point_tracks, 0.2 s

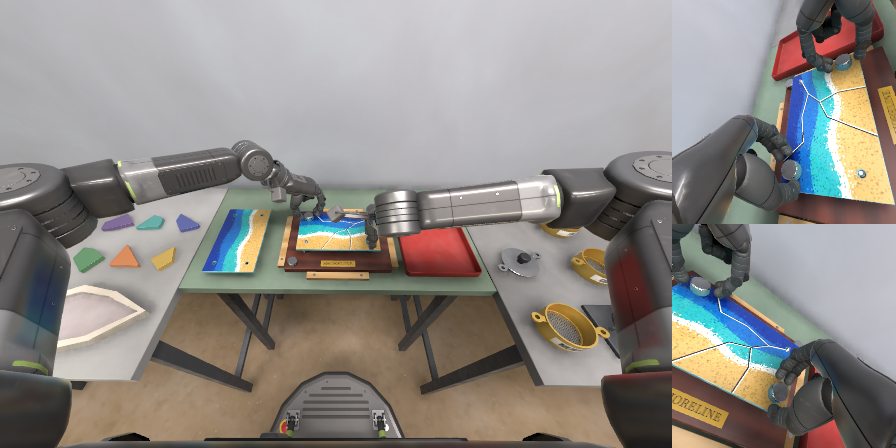R 91 36 579, 0 67 74, 7 -74 67, 32, tips 14 23 125, 24 70 125, 7 70 126, -10 40 66, -21 39 59. L -77 -30 636, 0 66 75, -88 36 -32, 32, tips 15 -23 125, 23 -70 125, 6 -70 126, -10 -40 66, -21 -39 60. Base. Head 0 46. Camera 526, 0 -66 -75
0: (376.9, 202.8, 0.489)
1: (370.5, 245.0, 0.562)
2: (369.9, 229.3, 0.596)
3: (0.014, 0.023, 0.125)
4: (0.024, 0.070, 0.125)
5: (0.007, 0.070, 0.126)
6: (-0.010, 0.040, 0.066)
7: (-0.021, 0.039, 0.059)
10: (303.7, 178.0, 0.546)
11: (299.5, 215.6, 0.627)
12: (316.1, 209.4, 0.644)
13: (0.015, -0.023, 0.125)
14: (0.023, -0.070, 0.125)
15: (0.006, -0.070, 0.126)
16: (-0.010, -0.040, 0.066)
17: (-0.021, -0.039, 0.060)
base: (0.000, 0.000, 0.000)
head: (0.000, 0.806)

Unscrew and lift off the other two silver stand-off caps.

0: (376.0, 202.9, 0.490)
1: (366.2, 244.2, 0.564)
2: (373.3, 230.2, 0.595)
3: (0.015, 0.023, 0.125)
5: (0.007, 0.070, 0.125)
10: (303.2, 178.6, 0.547)
11: (298.3, 213.5, 0.635)
12: (316.7, 212.2, 0.638)
14: (0.023, -0.069, 0.125)
16: (-0.010, -0.041, 0.066)
